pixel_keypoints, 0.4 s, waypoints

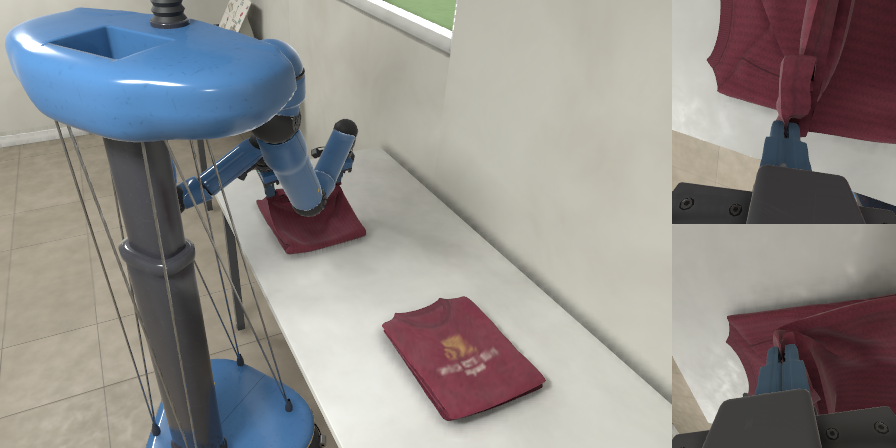R 1 -159 1857, -13 59 79, 38 77 -51, 5. L -219 -106 1774, 0 63 78, 41 71 -57, 3. Base. Camera 1050, 2 -83 -56

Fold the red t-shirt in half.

R499401527493434524495438527 L427420528431461525428452528 B500500500
